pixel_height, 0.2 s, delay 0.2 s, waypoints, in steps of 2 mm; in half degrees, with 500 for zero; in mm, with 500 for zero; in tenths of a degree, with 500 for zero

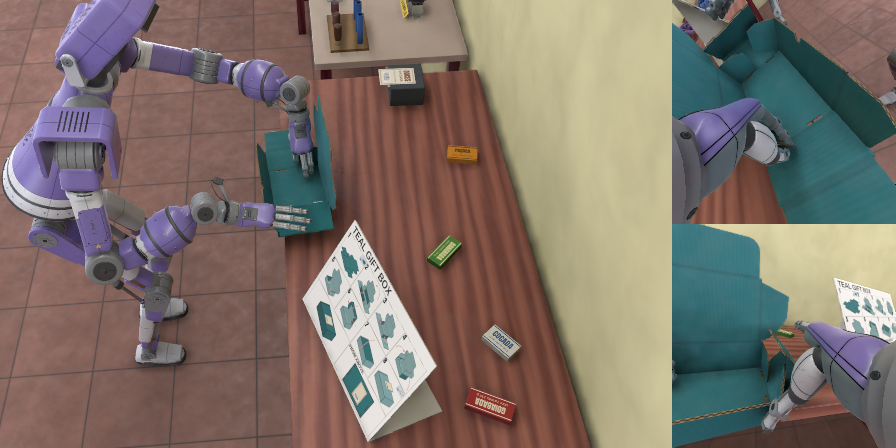R -178 1535 1229, 51 77 38, 85 -39 -35, 96, tips 13 -17 120, 27 145 95, 4 153 102, -18 145 97. L -143 1589 1508, -1 97 25, -16 -25 96, 27, tips 12 -44 123, 22 -55 124, 3 -117 121, -13 -107 121. Base. Camera 2399, -1 79 62, 100 2 0

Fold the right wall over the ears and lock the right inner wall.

R281221425530515513500t499498499i500501499r500500500 L297157400504501502485t500484493i499509497m501511505r500500500 B501500500
